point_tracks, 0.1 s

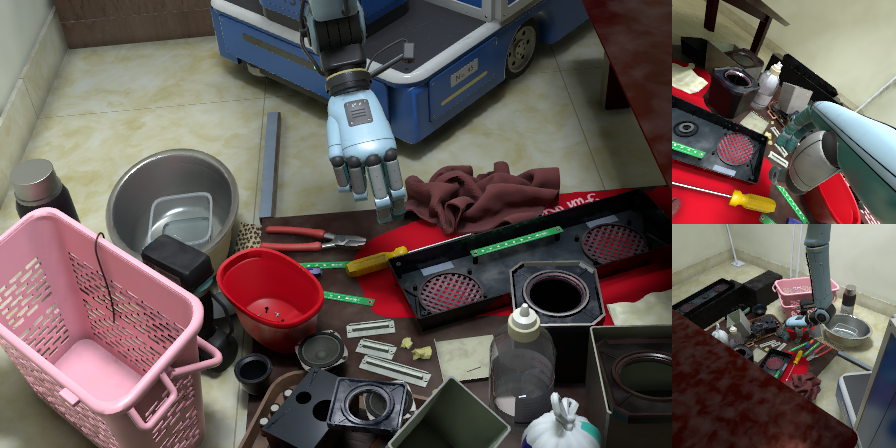R 73 -31 1306, 18 83 52, 12 51 -85, 34, tips 18 30 148, 28 81 149, 7 82 149, -12 48 79, -26 46 71. Camera 1002, -10 -75 -65
0: (372.4, 126.9, 1.244)
1: (382.6, 192.4, 1.329)
2: (388.9, 210.8, 1.283)
3: (0.018, 0.030, 0.148)
4: (0.028, 0.081, 0.149)
5: (0.007, 0.082, 0.149)
6: (-0.012, 0.048, 0.079)
7: (-0.026, 0.046, 0.071)

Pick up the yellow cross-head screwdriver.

0: (358.3, 149.0, 1.283)
1: (362.6, 209.4, 1.373)
2: (374.1, 228.1, 1.329)
5: (0.007, 0.081, 0.149)
7: (-0.025, 0.046, 0.071)
